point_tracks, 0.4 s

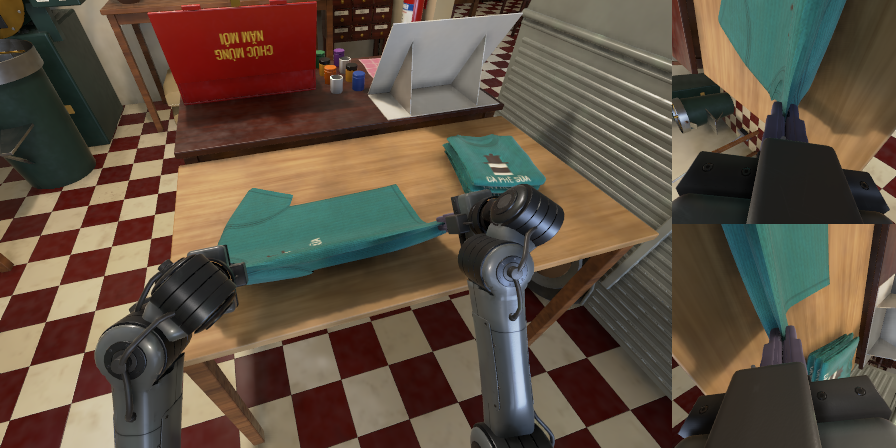R 223 -3 646, -19 4 98, -20 -98 0, 6. L -196 86 561, -19 4 98, 20 98 0, 6. Base. Head -16 46. Camera 1334, 0 -70 -72
0: (483.3, 218.2, 0.529)
1: (446.5, 227.7, 0.646)
2: (443.9, 215.3, 0.646)
10: (209.9, 281.2, 0.443)
11: (224.8, 279.0, 0.561)
12: (221.9, 264.5, 0.561)
base: (0.000, 0.000, 0.000)
head: (-0.281, 0.802)

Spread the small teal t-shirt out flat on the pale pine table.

0: (488.0, 237.4, 0.527)
1: (449.7, 241.9, 0.645)
2: (447.2, 228.7, 0.644)
10: (214.2, 304.4, 0.442)
11: (228.1, 295.2, 0.561)
12: (224.9, 280.0, 0.560)
